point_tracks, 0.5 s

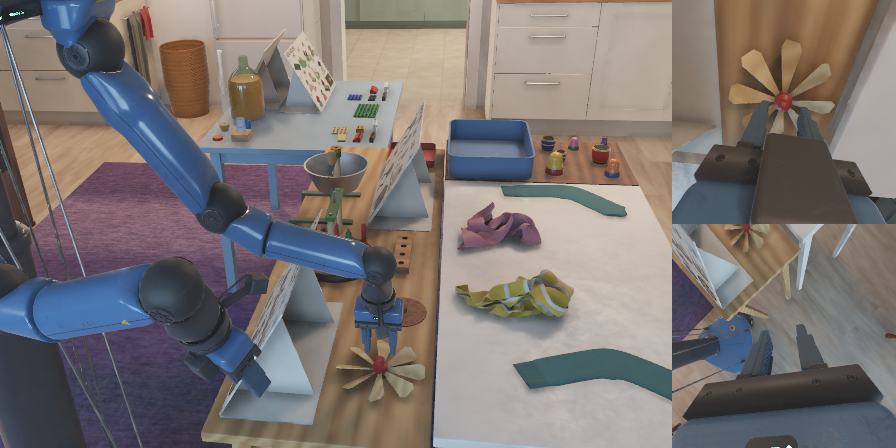R -123 216 972, 31 62 72, 76 28 -58, 35. L 93 257 1461, 6 79 60, 99 5 -17, 42. Base. Camera 999, -4 -88 -47
0: (209.8, 333.4, 0.886)
1: (234.3, 369.1, 0.988)
2: (261.5, 385.4, 0.956)
10: (377.7, 303.7, 1.389)
11: (394.1, 346.0, 1.456)
12: (364.6, 343.8, 1.466)
base: (0.000, 0.000, 0.000)

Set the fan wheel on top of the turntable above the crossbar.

10: (378.0, 317.0, 1.405)
11: (394.0, 358.6, 1.472)
12: (364.9, 356.2, 1.482)
